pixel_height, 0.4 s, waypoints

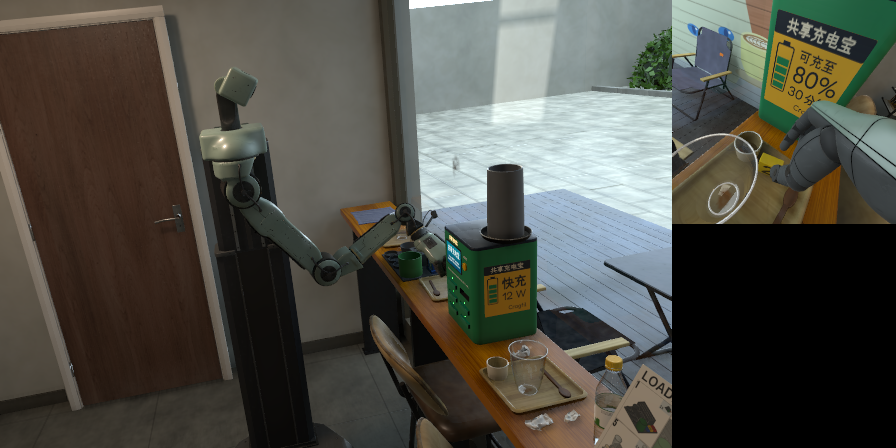R 317 797 1780, 32 94 12, 36 0 -93, 16, tips 19 32 149, 21 81 150, 8 52 89, -14 48 80. Base. Camera 881, -3 31 95, 99 11 0

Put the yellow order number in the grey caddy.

R453280052500498500500t500500500i500500500m499500500r500499500 B500500500
